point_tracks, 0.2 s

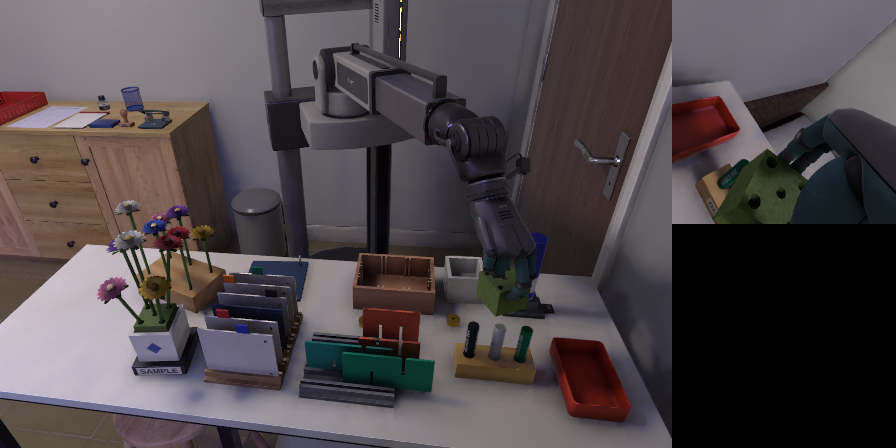R 273 90 722, 4 85 53, 27 50 -82, 52, tips 15 13 122, 23 80 123, 6 80 123, -8 29 64, -17 31 56. Base. Camera 653, -4 -84 -53
0: (517.3, 214.9, 0.658)
1: (491.4, 265.7, 0.751)
2: (517.4, 292.6, 0.692)
3: (0.015, 0.013, 0.122)
4: (0.023, 0.080, 0.123)
5: (0.006, 0.080, 0.123)
6: (-0.008, 0.029, 0.064)
7: (-0.017, 0.031, 0.056)
base: (0.000, 0.000, 0.000)

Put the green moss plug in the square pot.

0: (504.0, 197.9, 0.702)
1: (484.9, 249.6, 0.790)
2: (499.9, 269.2, 0.743)
3: (0.016, 0.031, 0.118)
4: (0.023, 0.068, 0.122)
5: (0.006, 0.070, 0.121)
6: (-0.008, 0.029, 0.063)
7: (-0.017, 0.031, 0.057)
